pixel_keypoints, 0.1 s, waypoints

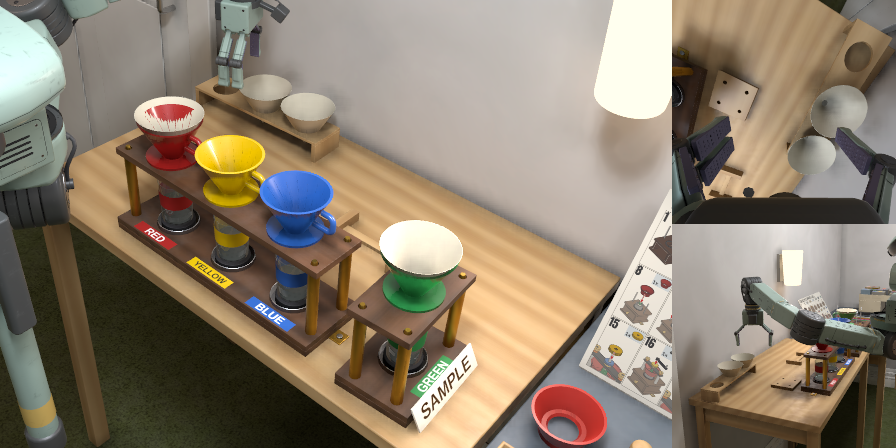R -174 -288 1505, -6 78 62, 26 -59 77, 120. Base. Camera 906, 6 -78 -62

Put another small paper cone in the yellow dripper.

R416188536406301537430250533 B500500500
